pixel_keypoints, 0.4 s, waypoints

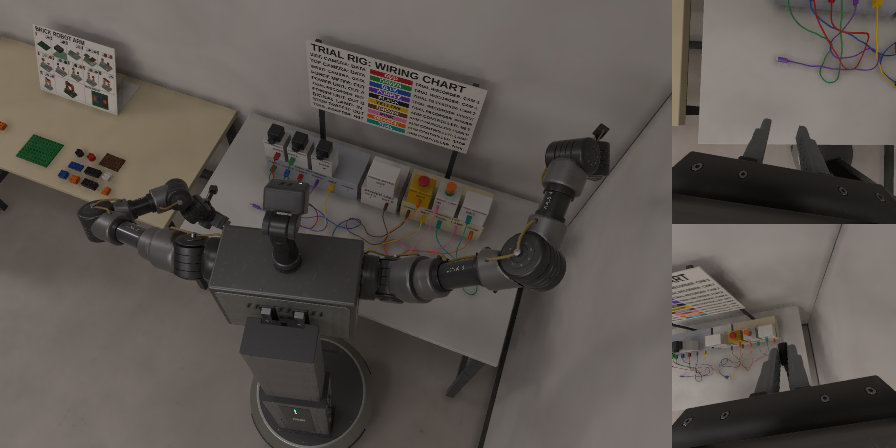R 584 -140 1356, 17 -1 98, 94 28 -16, 12. L -403 -14 1905, 21 16 96, 84 47 -26, 36. Base. Camera 1874, -1 -48 -88

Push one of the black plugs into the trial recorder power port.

R714471498692450493700450497 L371484499392498499380487499 B500500500
